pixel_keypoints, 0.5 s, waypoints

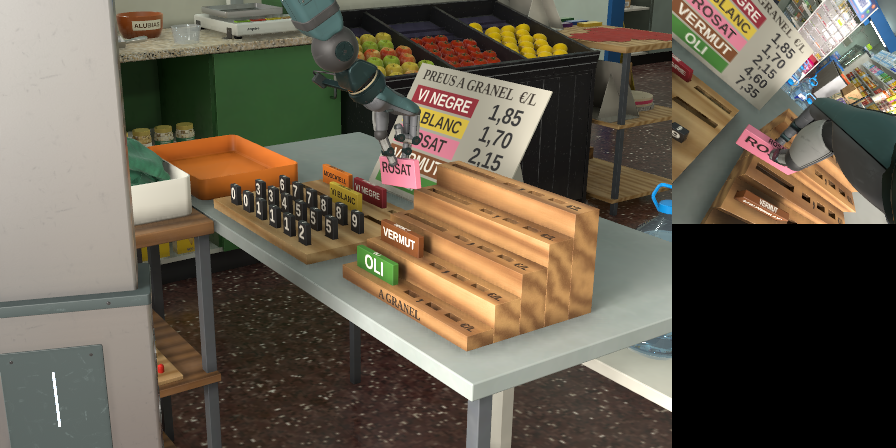R 111 -116 1633, 9 94 32, 88 -22 41, 2, tips 15 34 124, 16 56 126, 7 45 64. Base. Camera 1398, -1 -95 -33

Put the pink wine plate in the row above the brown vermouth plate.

R577325477582431472590427471t501508498i501492498m500500500 B500500500
